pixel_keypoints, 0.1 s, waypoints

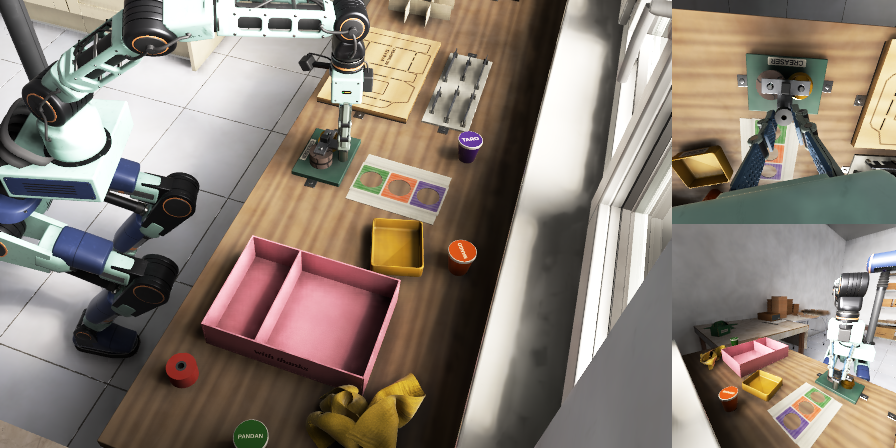R 17 -188 1379, -3 64 77, 2 -77 64, 27. Base. Camera 1732, 2 -65 -76

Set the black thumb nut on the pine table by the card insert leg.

R509299500507375502507357498 B500500500
